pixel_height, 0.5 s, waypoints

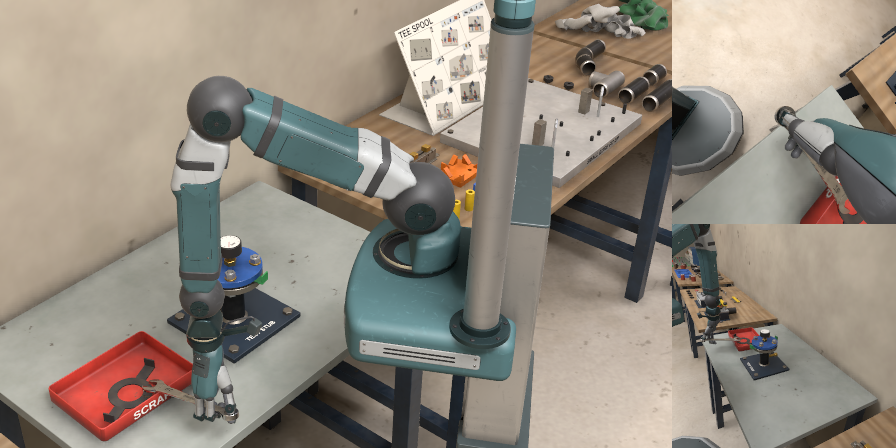R -192 1266 1361, 30 80 52, -40 60 -69, 0, tips 65 95 79, 23 80 105, 4 84 111. Base. Camera 1333, 0 55 83, 100 0 0

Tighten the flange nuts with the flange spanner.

R231403034500500500500t501500500i501500500m501500500 B500500500
